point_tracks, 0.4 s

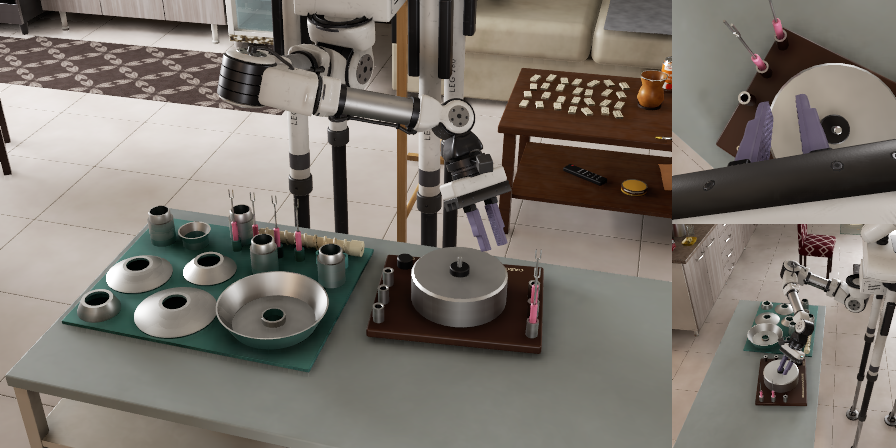R 272 30 1609, 31 95 0, -87 29 -40, 24. Base. Camera 1024, -4 -85 -53
0: (469.9, 174.9, 1.608)
1: (501.7, 236.6, 1.618)
2: (481.3, 244.1, 1.600)
base: (0.000, 0.000, 0.000)

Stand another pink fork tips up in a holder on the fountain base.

0: (435.8, 171.4, 1.605)
1: (473.7, 227.2, 1.631)
2: (458.8, 237.8, 1.603)
